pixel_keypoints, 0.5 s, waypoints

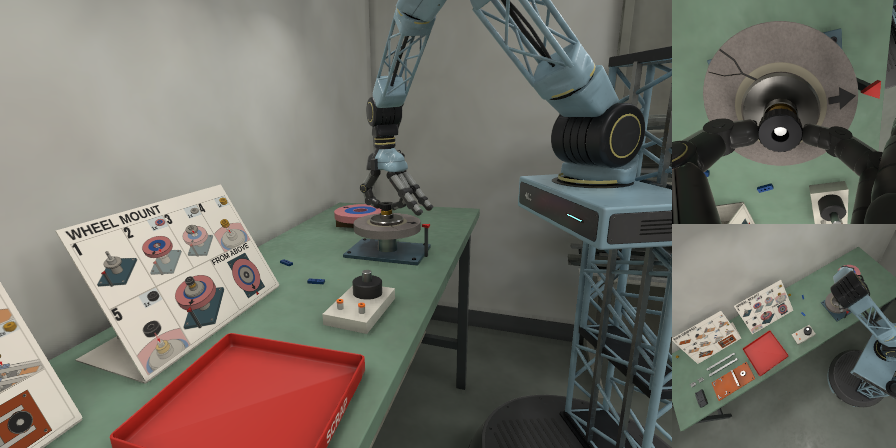R 152 -49 1231, 6 96 27, 76 13 -63, 40, tips 0 -37 159, 30 121 160, 0 27 161, -30 121 160. Camera 439, -6 -96 -27

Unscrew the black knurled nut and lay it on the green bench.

R548414501543475486557474515t500522491i500489508m500474486r500489508
